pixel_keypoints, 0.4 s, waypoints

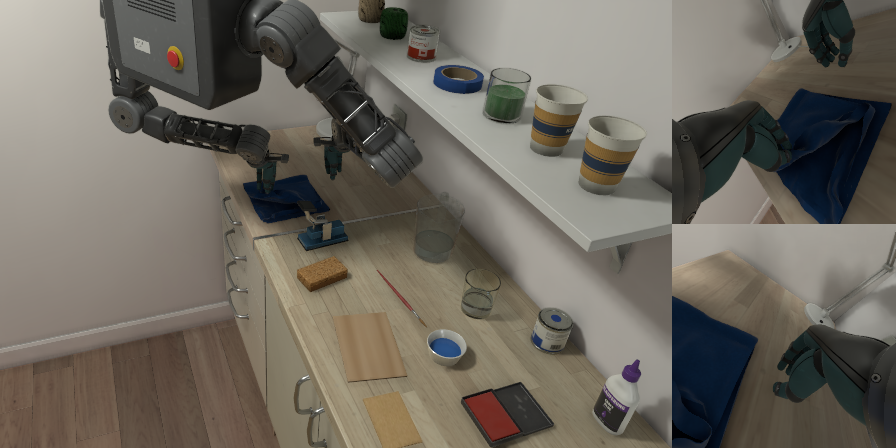R -13 -152 1781, -5 82 57, -19 -57 80, 20, tips 15 29 124, 21 64 125, 4 65 125, -13 65 121. L -192 -100 1700, -5 82 57, -10 56 -82, 0, tips 15 -42 122, 21 -56 125, 4 -55 124, -13 -52 121. Base. Camera 958, 6 -82 -57

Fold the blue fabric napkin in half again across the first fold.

R496368500496428498493416502t500500500i500500500m500499500r500500500 L430395497431454497432448497t501494498i500504499m500500499r500500500
